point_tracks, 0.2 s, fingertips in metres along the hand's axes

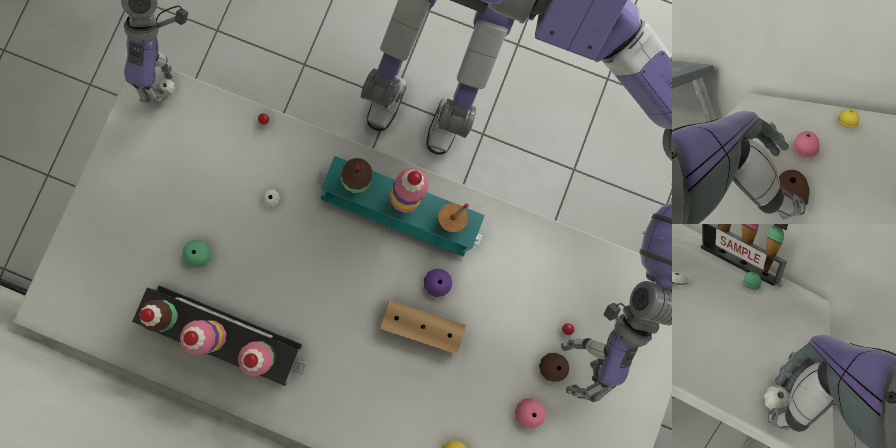R -367 -293 1555, 16 20 97, -37 92 -13, 30, tips 14 22 125, 24 67 125, 6 66 125, -10 40 66. L 455 278 1417, -56 19 81, -14 -98 13, 65, tips 15 -7 125, 24 -87 125, 6 -88 125, -10 -40 66. Base. Camera 2256, 0 -13 -99
0: (138.2, 61.5, 1.439)
1: (166.6, 74.3, 1.558)
2: (157.2, 95.2, 1.552)
3 thumb: (0.014, 0.022, 0.125)
4 index: (0.024, 0.067, 0.125)
5 middle: (0.006, 0.066, 0.125)
6 ring: (-0.010, 0.040, 0.066)
10: (625.1, 365.0, 1.320)
11: (566.4, 344.7, 1.423)
12: (574.5, 389.2, 1.412)
13 thumb: (0.015, -0.007, 0.125)
14 index: (0.024, -0.087, 0.125)
15 middle: (0.006, -0.088, 0.125)
16 ring: (-0.010, -0.040, 0.066)
base: (0.000, 0.000, 0.000)

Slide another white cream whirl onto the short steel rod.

0: (138.2, 61.6, 1.440)
1: (165.2, 77.8, 1.558)
2: (158.9, 91.7, 1.554)
3 thumb: (0.015, 0.031, 0.123)
4 index: (0.024, 0.061, 0.124)
5 middle: (0.006, 0.065, 0.124)
6 ring: (-0.010, 0.040, 0.065)
10: (625.0, 365.0, 1.320)
11: (566.3, 344.7, 1.423)
12: (574.5, 389.3, 1.412)
